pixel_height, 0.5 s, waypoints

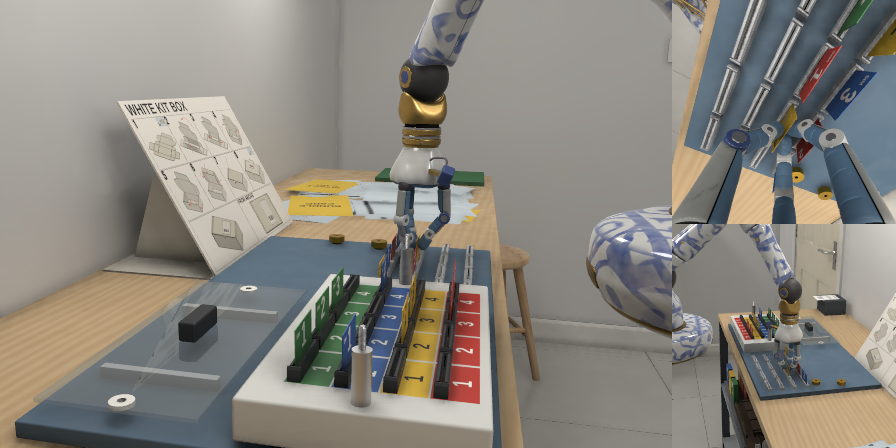R 132 243 1001, 0 100 -1, -98 0 22, 4, tips 0 -9 147, 9 6 147, -9 6 147. Base. Camera 298, 0 21 98, 100 -2 0

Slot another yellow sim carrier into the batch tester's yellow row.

R418201120500490500496t500513494i487492493m515491491 B500500500
